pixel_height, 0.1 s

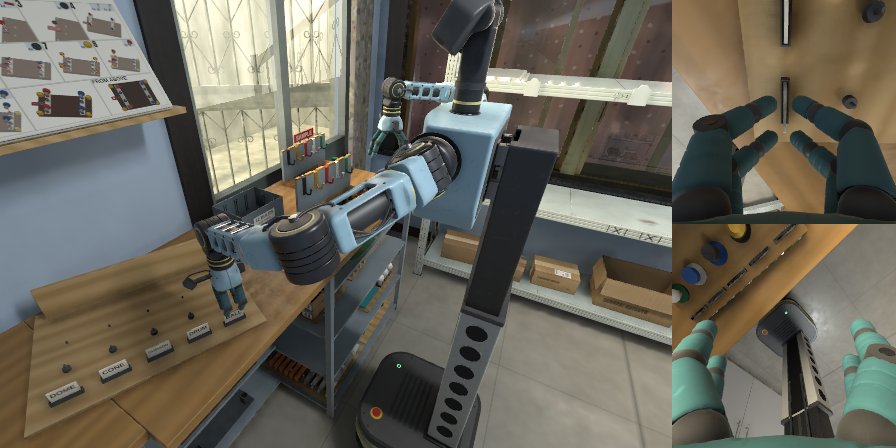R 197 405 1191, 0 100 0, 96 0 28, 112, tips 19 -66 131, 19 66 131, -19 66 131, -19 -66 131. L -263 610 606, 1 100 -1, -58 1 81, 12, tips 19 14 131, 19 -14 131, -19 -14 131, -19 14 131. Base. Camera 676, 0 52 86, 100 0 0

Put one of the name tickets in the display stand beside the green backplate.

R387151271500500500500i500500500m500500500r500500500 L232311042500500501503t500501500i500498501m500498501r500502501 B500500500
